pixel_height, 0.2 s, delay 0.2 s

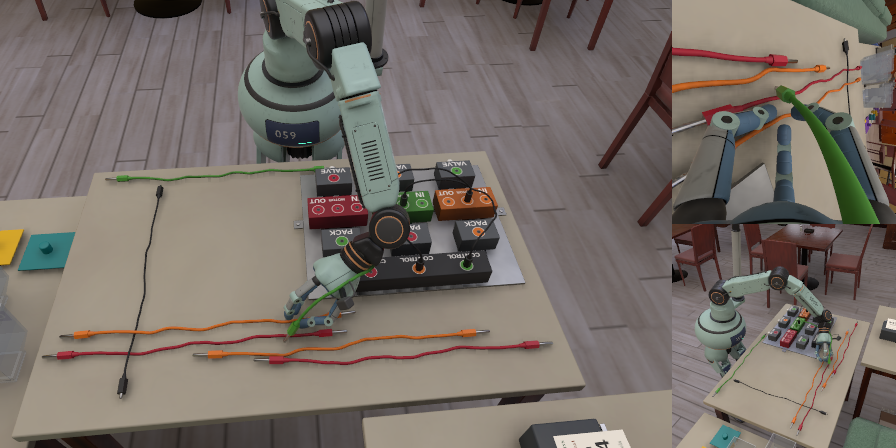R -65 845 488, -68 64 -37, -69 -39 61, 20, tips 0 -18 146, 15 9 146, -15 9 147. Base. Camera 884, 1 76 65, 100 -1 0

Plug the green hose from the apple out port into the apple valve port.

R296311051500501500501i501500500m499500500 B500500500
